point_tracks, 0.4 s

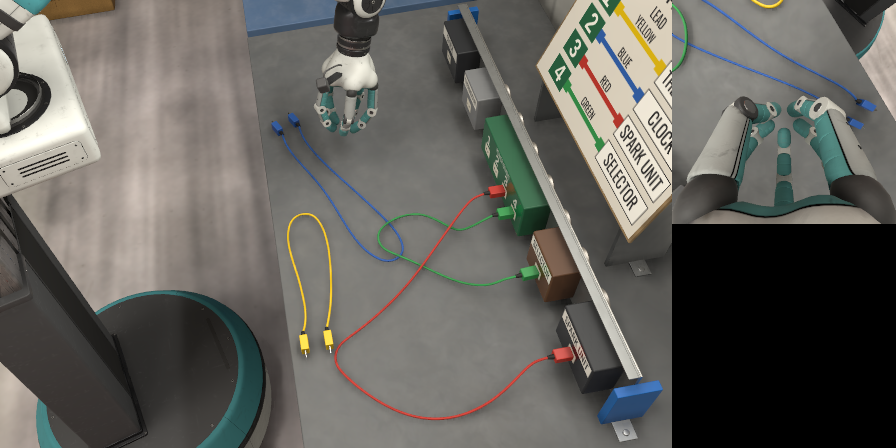R 13 -192 1303, -11 78 62, -10 -63 77, 24, tips 0 -19 147, 19 -6 147, 12 16 147, -12 17 146, -20 -6 147. Base. Camera 1016, -7 -60 -80
0: (349.7, 64.2, 1.229)
1: (343.1, 128.3, 1.286)
2: (340.6, 116.5, 1.320)
3: (0.000, -0.019, 0.147)
4: (0.019, -0.006, 0.147)
5: (0.012, 0.016, 0.147)
6: (-0.012, 0.017, 0.146)
7: (-0.020, -0.006, 0.147)
base: (0.000, 0.000, 0.000)

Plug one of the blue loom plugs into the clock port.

0: (341.2, 67.9, 1.231)
1: (326.9, 126.3, 1.303)
2: (330.7, 112.6, 1.333)
3: (0.000, -0.020, 0.147)
4: (0.019, -0.006, 0.146)
5: (0.011, 0.016, 0.147)
6: (-0.012, 0.017, 0.147)
